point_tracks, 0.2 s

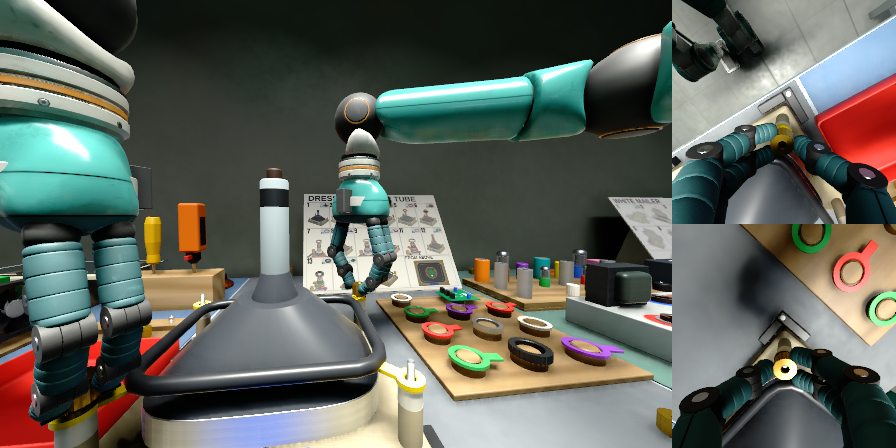R 35 84 336, 0 100 3, 77 2 -64, 14, tips 0 -17 146, 12 13 147, -12 14 146. L -164 92 141, 0 100 4, -89 -2 46, 13, tips 0 16 146, 12 -14 146, -12 -14 147. Base. Head -7 2. Camera 198, 0 -100 -4
0: (358.2, 198.9, 0.332)
1: (349.1, 277.6, 0.347)
2: (368.0, 281.6, 0.326)
3: (0.000, -0.017, 0.146)
4: (0.012, 0.013, 0.147)
5: (-0.012, 0.014, 0.146)
10: (63.7, 176.0, 0.136)
11: (64.5, 361.2, 0.149)
12: (82.9, 377.9, 0.134)
13: (0.000, 0.016, 0.146)
14: (0.012, -0.014, 0.146)
15: (-0.012, -0.014, 0.147)
base: (0.000, 0.000, 0.000)
head: (-0.121, 0.036)

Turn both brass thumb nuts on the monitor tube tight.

0: (358.1, 198.9, 0.332)
1: (352.8, 278.3, 0.343)
2: (363.7, 280.8, 0.330)
3: (0.000, 0.001, 0.139)
4: (0.012, 0.004, 0.142)
5: (-0.012, 0.003, 0.142)
10: (63.7, 176.0, 0.136)
11: (68.6, 363.8, 0.146)
12: (78.2, 374.7, 0.136)
13: (0.000, -0.001, 0.139)
14: (0.012, -0.004, 0.142)
15: (-0.012, -0.004, 0.143)
head: (-0.120, 0.037)
